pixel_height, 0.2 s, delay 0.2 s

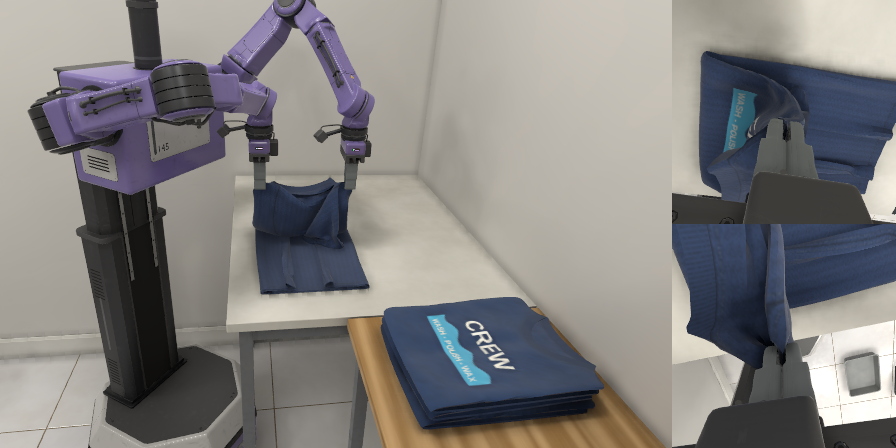R -170 447 1139, 0 100 0, 13 0 -99, 5. L 61 447 1172, 0 100 0, 13 0 -99, 4. Base. Camera 638, 2 44 90, 100 -6 0

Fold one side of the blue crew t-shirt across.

R259182191500499500501 L349182191500498500496 B500500500
